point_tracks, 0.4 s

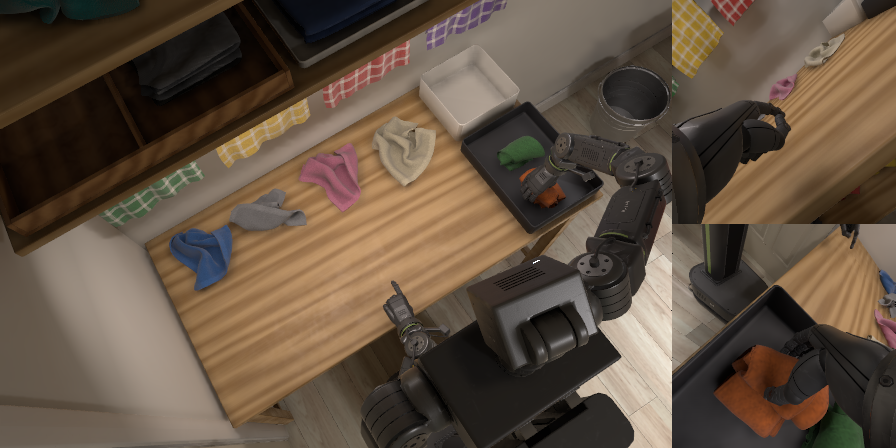R 590 -92 1534, 31 22 92, -80 59 13, 49, tips 12 9 104, 17 70 105, 3 70 105, -11 71 102, -23 72 92. L 168 214 1455, -6 3 100, 42 91 0, 0, tips 28 -65 79, 25 -93 102, 5 -34 54, -8 -32 49, -19 -32 46. Base. Camera 2288, -10 -36 -93
0: (542.0, 178.6, 1.423)
1: (550.1, 183.8, 1.529)
2: (529.8, 198.1, 1.538)
3: (0.012, 0.009, 0.104)
4: (0.017, 0.070, 0.105)
5: (0.003, 0.070, 0.105)
6: (-0.011, 0.071, 0.102)
7: (-0.023, 0.072, 0.092)
10: (404.9, 307.1, 1.335)
11: (397.9, 304.7, 1.455)
12: (394.8, 298.0, 1.455)
13: (0.028, -0.065, 0.079)
14: (0.025, -0.093, 0.102)
15: (0.005, -0.034, 0.054)
16: (-0.008, -0.032, 0.049)
17: (-0.019, -0.032, 0.046)
base: (0.000, 0.000, 0.000)

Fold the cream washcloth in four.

0: (544.0, 175.5, 1.410)
1: (552.6, 181.5, 1.517)
2: (528.3, 197.0, 1.526)
3: (0.012, 0.003, 0.104)
4: (0.017, 0.075, 0.105)
5: (0.003, 0.076, 0.105)
6: (-0.011, 0.076, 0.102)
7: (-0.023, 0.076, 0.091)
10: (404.9, 307.2, 1.335)
11: (397.9, 304.7, 1.455)
12: (394.8, 298.1, 1.455)
14: (0.024, -0.092, 0.102)
17: (-0.019, -0.032, 0.045)
